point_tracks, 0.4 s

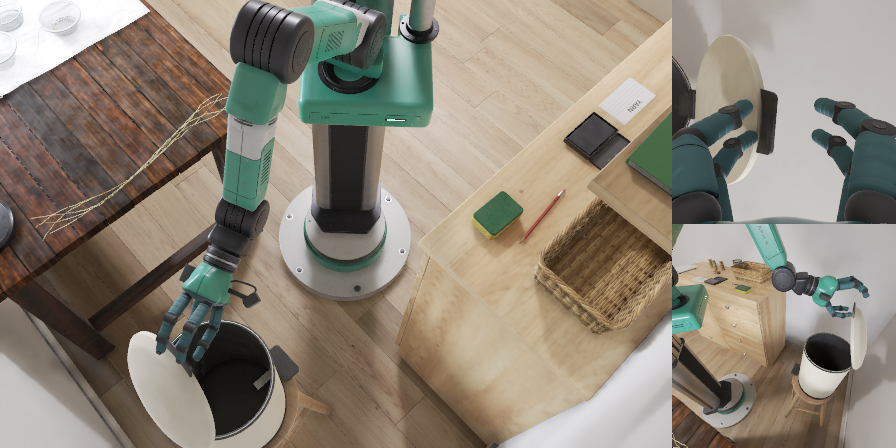R -259 210 1035, -39 91 -11, -13 -17 -98, 60, tips 18 -38 147, 18 38 146, -18 38 147, -18 -37 147. Camera 2080, 0 -44 -90
0: (210.0, 282.4, 1.048)
1: (188.8, 348.1, 1.074)
2: (170.9, 349.4, 0.996)
3: (0.018, -0.038, 0.147)
4: (0.018, 0.038, 0.146)
5: (-0.018, 0.038, 0.147)
6: (-0.018, -0.037, 0.147)

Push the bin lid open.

0: (175.4, 305.9, 1.006)
1: (152.1, 372.6, 1.033)
2: (130.0, 375.7, 0.955)
5: (-0.018, 0.038, 0.146)
6: (-0.018, -0.036, 0.147)
